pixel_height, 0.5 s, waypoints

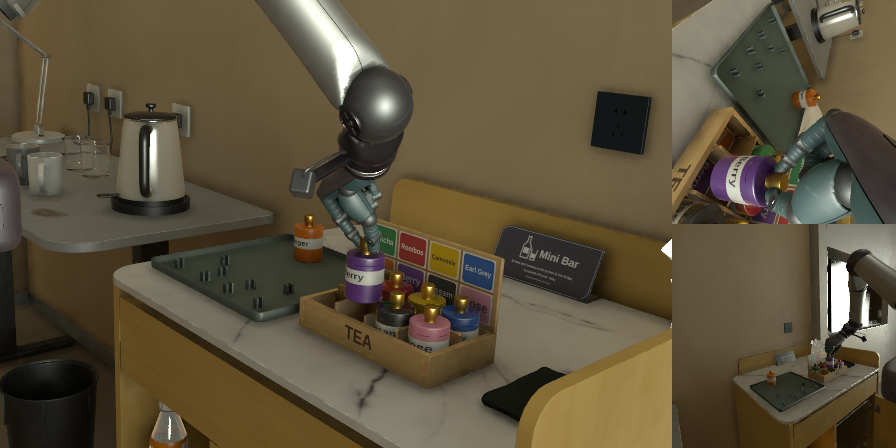R 50 277 975, 40 87 29, -59 0 80, 5, tips 15 32 124, 16 59 125, 6 44 70, -9 40 62, -20 38 55. Base. Camera 417, 1 25 97, 100 -5 0

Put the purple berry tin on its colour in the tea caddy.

R364254121500500499495t501513496i502488496m500500500r500500500l500500500
